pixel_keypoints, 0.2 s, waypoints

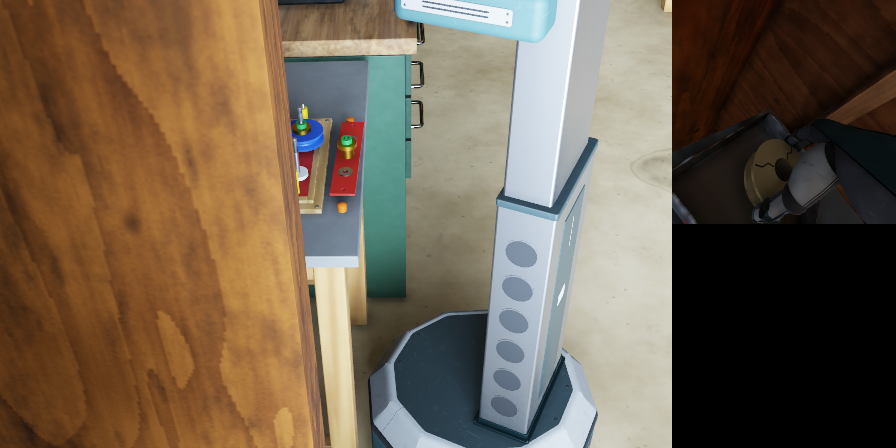R -403 -44 1574, 6 77 63, -99 14 -8, 80, tips 15 -1 125, 24 97 126, 6 92 126. Base. Camera 1847, -6 -77 -63

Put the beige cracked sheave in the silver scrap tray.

R278398508315470508271480508t500520501i499492501m500487499 B500500500
